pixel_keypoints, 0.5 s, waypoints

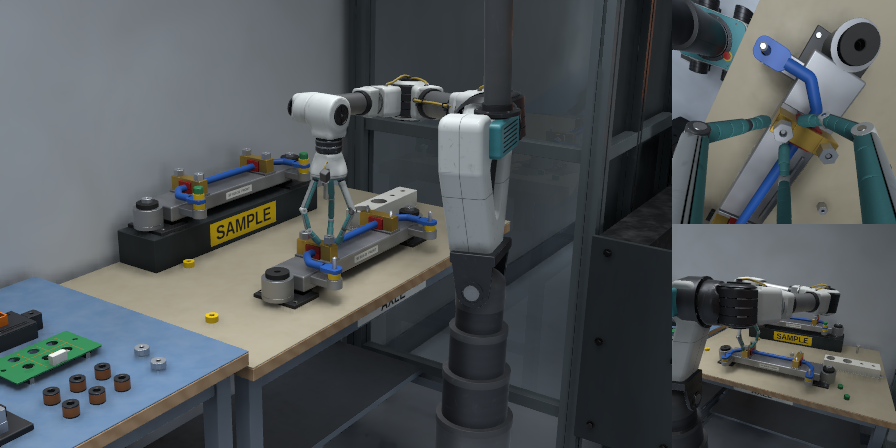R -16 31 2140, 0 95 32, -81 -19 55, 38, tips 0 -26 199, 22 13 200, -22 13 199. Base. Camera 1648, 0 -95 -32

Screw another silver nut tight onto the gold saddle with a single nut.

R492444500501519508482519491t500509501i494496500m505497501 B500500500
